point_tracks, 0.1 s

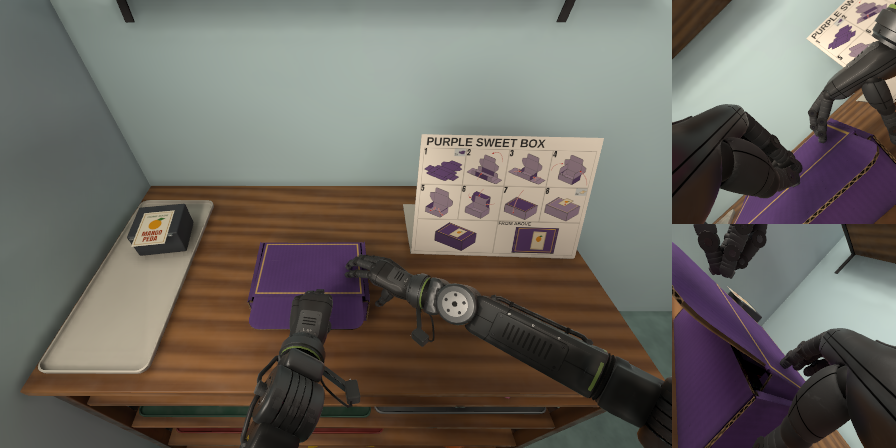R 58 132 672, -47 34 82, -67 -74 -9, 81, tips 13 -11 103, 18 80 106, 3 89 105, -10 90 102, -24 88 86. L -19 154 577, 8 16 98, -12 98 -15, 0, tips 12 -36 104, 19 -42 106, 3 -43 105, -10 -42 102, -23 -44 92. Base. Camera 1498, 0 -69 -72
0: (398.2, 273.8, 0.574)
1: (378.0, 302.3, 0.676)
2: (346.4, 268.2, 0.667)
3: (0.013, -0.011, 0.103)
4: (0.018, 0.080, 0.106)
5: (0.003, 0.089, 0.105)
6: (-0.010, 0.090, 0.102)
7: (-0.024, 0.088, 0.086)
10: (314.8, 316.4, 0.459)
11: (323.7, 313.5, 0.576)
12: (325.1, 302.2, 0.579)
13: (0.012, -0.036, 0.104)
14: (0.019, -0.042, 0.106)
15: (0.003, -0.043, 0.105)
16: (-0.010, -0.042, 0.102)
17: (-0.023, -0.044, 0.092)
base: (0.000, 0.000, 0.000)

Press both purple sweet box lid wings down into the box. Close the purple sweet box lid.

0: (396.8, 254.8, 0.582)
1: (377.1, 285.7, 0.684)
2: (346.0, 252.2, 0.676)
4: (0.018, 0.074, 0.107)
5: (0.004, 0.090, 0.105)
10: (326.4, 326.1, 0.469)
11: (332.2, 320.9, 0.585)
12: (333.4, 309.8, 0.588)
13: (0.013, -0.039, 0.103)
14: (0.018, -0.041, 0.105)
15: (0.003, -0.042, 0.105)
